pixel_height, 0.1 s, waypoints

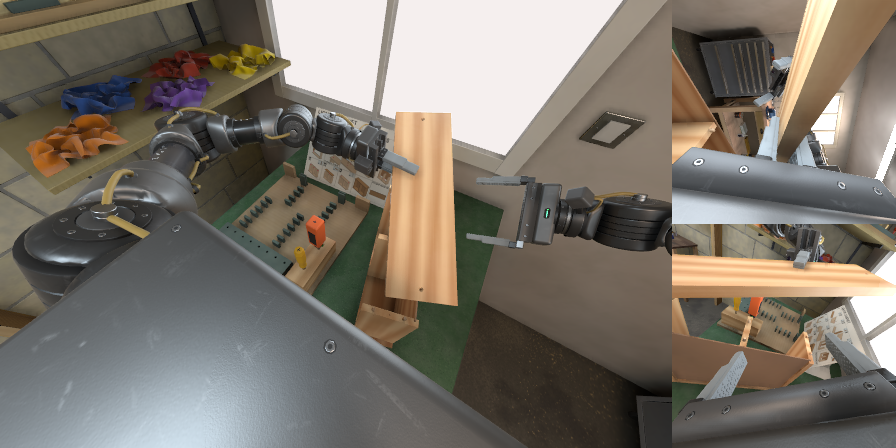R 305 378 300, -80 39 45, 17 -56 81, 110. L 158 328 360, 84 7 -54, -10 -96 -27, 15. Base. Head 34 55. Camera 761, 0 82 57, 100 0 0

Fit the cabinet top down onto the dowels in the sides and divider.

R477209383499500500500 L407193380488506506485 B500500499 E498500
